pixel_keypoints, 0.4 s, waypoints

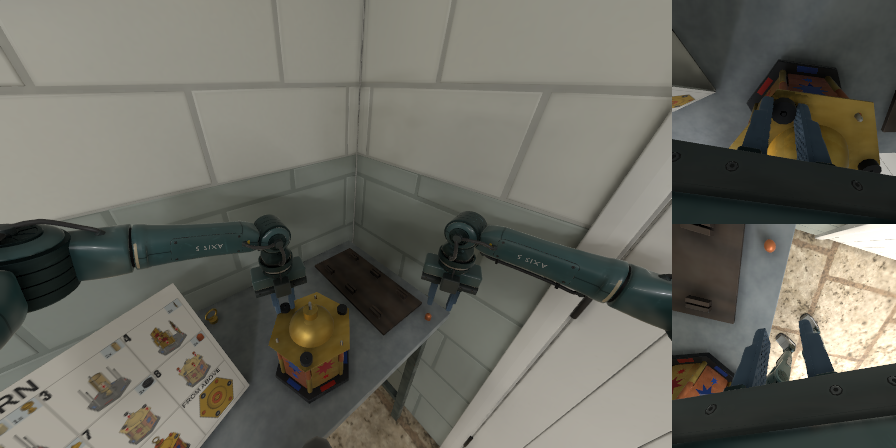R 251 188 563, 0 85 53, 91 22 -36, 31. L -124 196 563, 1 85 53, 92 -21 33, 23. Base. Camera 620, 0 -85 -53

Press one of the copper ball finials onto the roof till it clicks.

R615559500 L439551473459603481434614472 B500500500
